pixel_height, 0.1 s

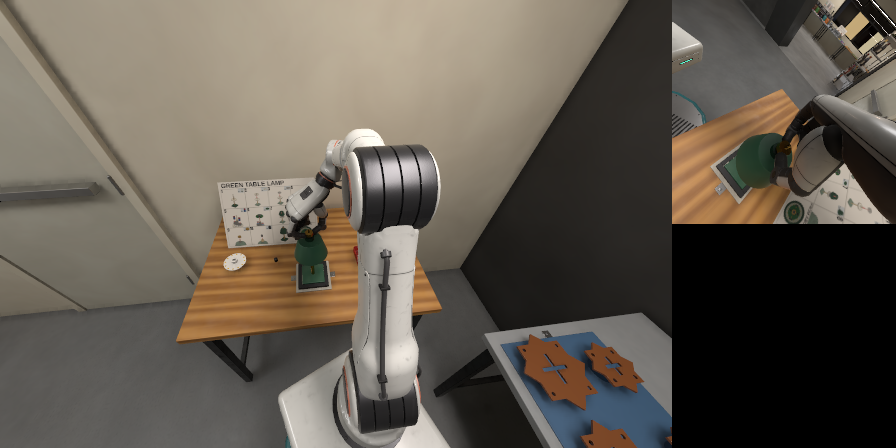R -96 557 539, -1 100 3, -89 0 -46, 10, tips 25 43 155, 25 84 157, 9 64 89, -15 61 80, -31 59 72. Camera 797, 0 68 73, 100 0 0

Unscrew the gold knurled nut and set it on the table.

R307235240498475499490t500510496i502490495m500500501r500500500l501500500
